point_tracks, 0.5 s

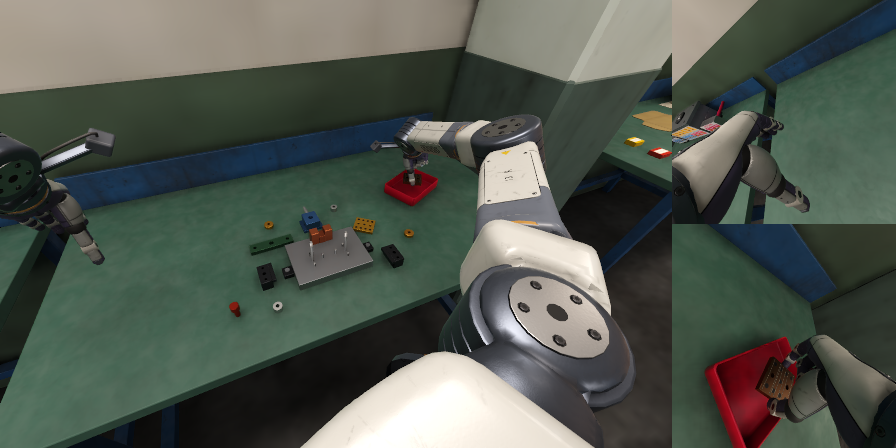R 258 -161 935, 26 74 63, 22 -67 71, 32, tips 14 15 125, 16 78 125, 6 45 63, -10 43 56, -22 42 51. L -412 23 457, 0 73 68, 72 47 -51, 96, tips 15 12 123, 21 -106 124, 4 -106 125, -13 -107 122, -28 -104 102. Base. Head -46 43. Camera 582, 0 -73 -68
0: (408.2, 142.9, 0.860)
1: (411.2, 179.8, 0.917)
2: (411.6, 171.3, 0.954)
3: (0.014, 0.015, 0.125)
4: (0.016, 0.078, 0.125)
5: (0.006, 0.045, 0.063)
6: (-0.010, 0.043, 0.056)
7: (-0.022, 0.042, 0.051)
10: (30.7, 175.6, 0.375)
11: (95.2, 255.9, 0.428)
12: (76.6, 220.7, 0.486)
13: (0.015, 0.012, 0.123)
14: (0.021, -0.106, 0.124)
15: (0.004, -0.106, 0.125)
16: (-0.013, -0.107, 0.122)
17: (-0.028, -0.104, 0.102)
base: (0.000, 0.000, 0.000)
head: (-0.803, 0.752)

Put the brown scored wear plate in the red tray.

0: (406.1, 152.8, 0.884)
1: (409.3, 187.0, 0.946)
2: (409.7, 180.9, 0.972)
3: (0.015, 0.032, 0.122)
4: (0.017, 0.062, 0.122)
5: (0.006, 0.044, 0.063)
7: (-0.021, 0.041, 0.051)
10: (30.4, 175.8, 0.375)
11: (95.0, 256.1, 0.427)
12: (76.4, 220.8, 0.486)
head: (-0.803, 0.751)
